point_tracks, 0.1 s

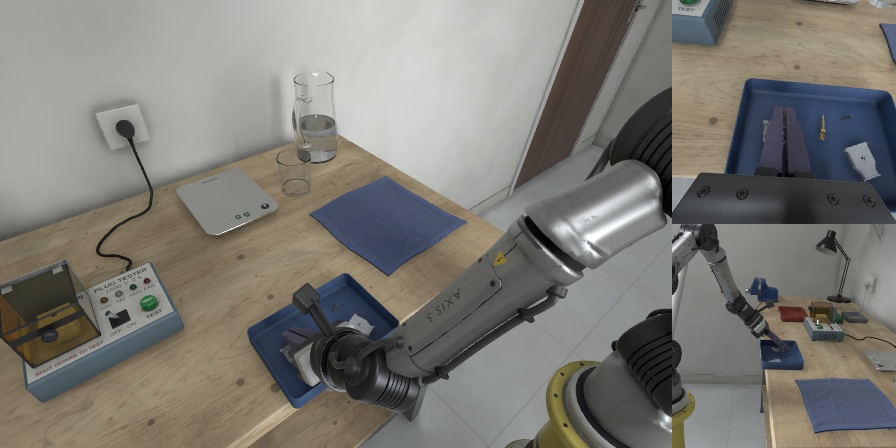R -67 171 562, -46 11 88, 79 -39 47, 2. Camera 516, 0 -77 -64
0: (326.0, 350.0, 0.456)
1: (285.3, 338.5, 0.557)
2: (297.6, 330.8, 0.567)

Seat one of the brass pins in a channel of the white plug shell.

0: (326.0, 350.0, 0.456)
1: (280.9, 341.3, 0.553)
2: (301.7, 328.2, 0.571)
